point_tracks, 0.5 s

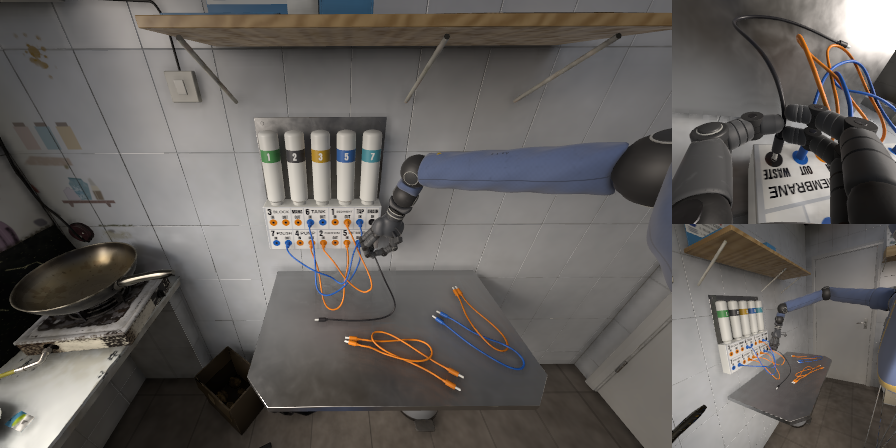R 138 112 916, -29 76 58, -94 -12 -31, 0, tips 0 -12 159, 15 10 160, -15 9 160. Base. Head 7 31. Camera 772, 0 -86 -52
0: (385.6, 228.9, 0.847)
1: (374.8, 253.5, 0.919)
2: (369.9, 253.0, 0.913)
3: (0.000, -0.012, 0.159)
4: (0.015, 0.010, 0.160)
5: (-0.015, 0.009, 0.160)
base: (0.000, 0.000, 0.000)
head: (0.130, 0.537)

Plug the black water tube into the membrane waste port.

0: (385.1, 228.5, 0.850)
1: (374.5, 253.1, 0.922)
2: (369.5, 252.6, 0.916)
3: (0.000, -0.008, 0.157)
4: (0.015, 0.008, 0.159)
5: (-0.015, 0.005, 0.159)
head: (0.129, 0.538)
